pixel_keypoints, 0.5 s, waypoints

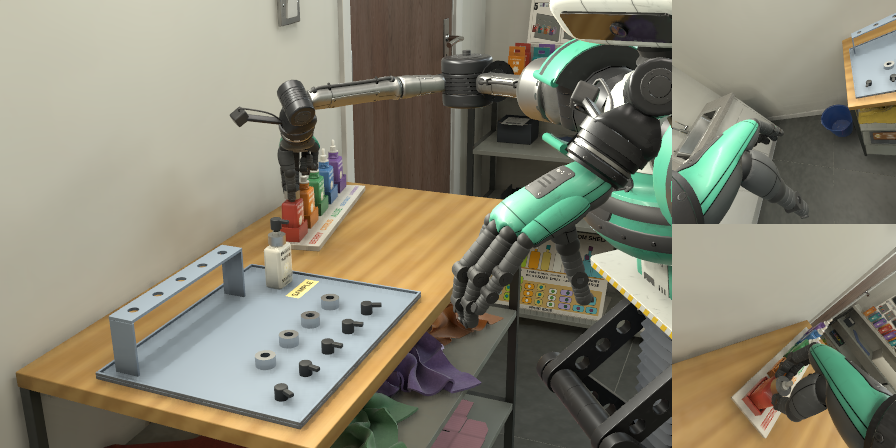R -86 -63 1721, 2 94 35, -5 -35 94, 22, tips 14 28 124, 24 64 125, 6 66 125, -10 42 56, -22 42 51. L 177 71 842, 3 94 34, 99 -8 13, 96, tips 15 12 123, 21 -106 124, 4 -106 125, -13 -107 122, -28 -104 102. Base. Camera 636, -3 -94 -34

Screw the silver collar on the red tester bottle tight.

R452360499452454504459447495t502515496i498493498m500492497r500501500l500500500 L691428500744602500626619500 B500500500
